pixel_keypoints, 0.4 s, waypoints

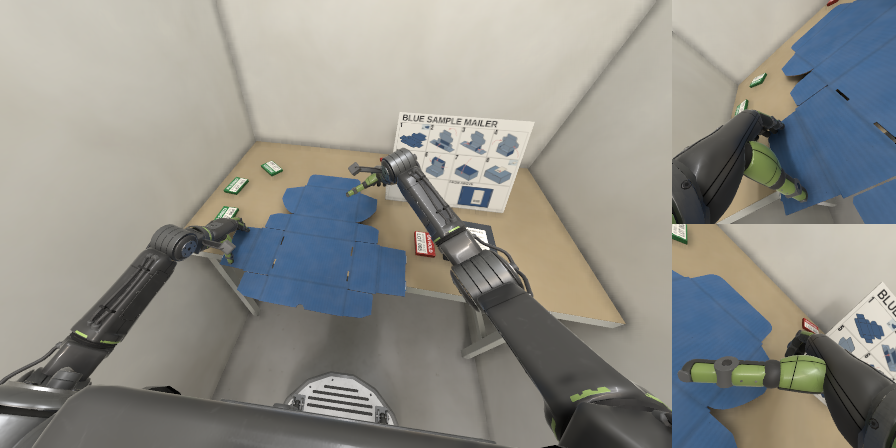R 134 -100 743, 0 61 79, 2 -79 61, 77, tips 111 -10 66, 23 80 105, 5 84 111, -14 79 106, -32 69 91. L -304 61 697, 4 54 84, -18 83 -53, 96, tips 15 10 124, 21 -102 126, 4 -103 125, -12 -103 122, -28 -100 105. Base. Head 7 49. Camera 585, 0 -66 -75

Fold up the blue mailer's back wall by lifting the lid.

R542404549537461554536434539t500497498i500500500m500500500r500500500l500500500 L381505487396553513407508487t499492502i500503501m500502500r500500500l500498499 B499500500 E501500
